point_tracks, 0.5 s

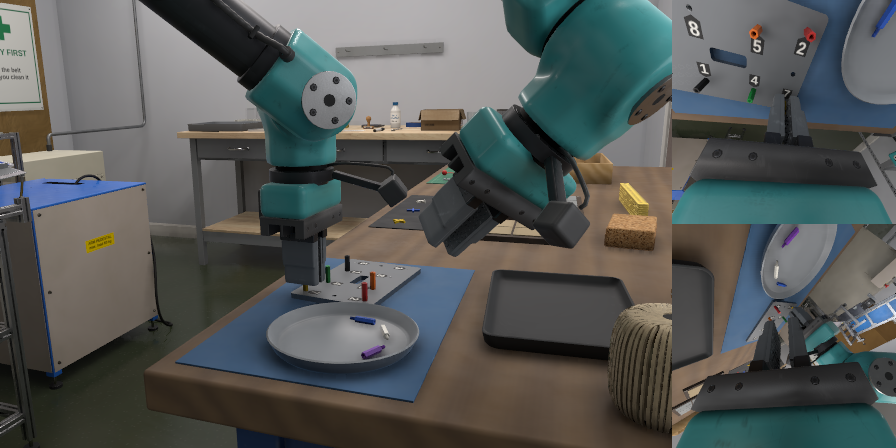R 97 4 519, -60 65 47, -79 -38 -48, 14. L -35 53 653, 2 98 22, -42 21 -88, 5. Camera 224, -2 -98 -22
0: (548.2, 129.6, 0.463)
1: (457.4, 234.4, 0.528)
2: (430.9, 220.1, 0.511)
10: (300.4, 163.5, 0.627)
11: (298.8, 273.5, 0.643)
12: (309.1, 267.4, 0.664)

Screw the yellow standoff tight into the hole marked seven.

0: (548.0, 129.6, 0.464)
1: (457.3, 234.3, 0.528)
2: (430.8, 220.1, 0.511)
10: (300.3, 163.2, 0.627)
11: (293.1, 270.6, 0.653)
12: (314.7, 269.6, 0.655)
